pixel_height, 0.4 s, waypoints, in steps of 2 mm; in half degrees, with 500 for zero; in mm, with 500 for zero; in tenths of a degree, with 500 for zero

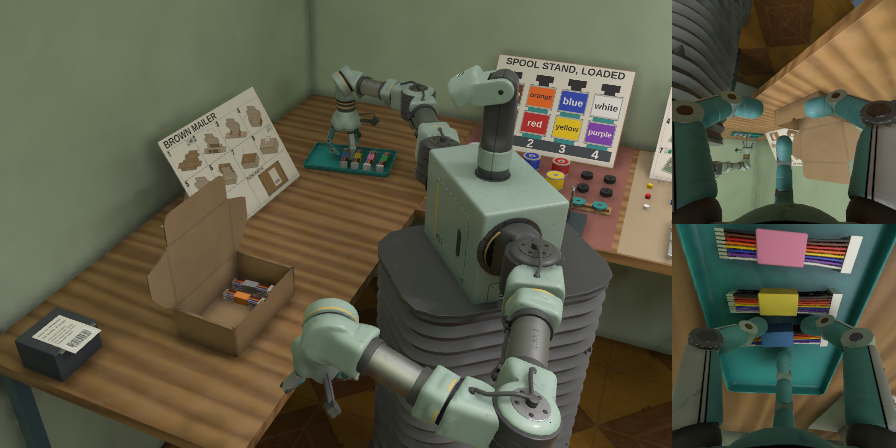R 21 986 1963, 0 100 -1, -65 0 -76, 40, tips 0 -28 146, 24 14 147, -24 14 146. L -48 846 874, -14 82 56, -74 29 -61, 45, tips 0 31 133, 27 -15 132, -26 -15 133. Base. Camera 1817, -1 54 84, 100 1 0

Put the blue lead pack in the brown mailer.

R345155410501500500494t500504500i496497499m503498500 L313366485500500500501t500501500i500500500m499500499 B500500500
